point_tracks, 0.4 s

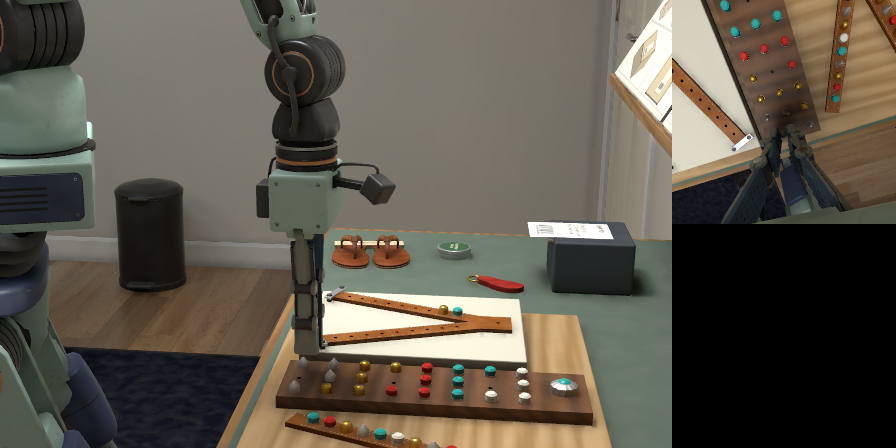R -29 116 1153, 0 97 26, -18 26 -95, 12. Base. Camera 498, 0 -96 -27
0: (306.4, 223.0, 1.122)
1: (310.6, 325.9, 1.168)
2: (304.6, 336.3, 1.138)
base: (0.000, 0.000, 0.000)

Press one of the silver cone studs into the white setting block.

0: (360.5, 202.7, 1.183)
1: (362.3, 302.6, 1.224)
2: (357.7, 308.4, 1.206)
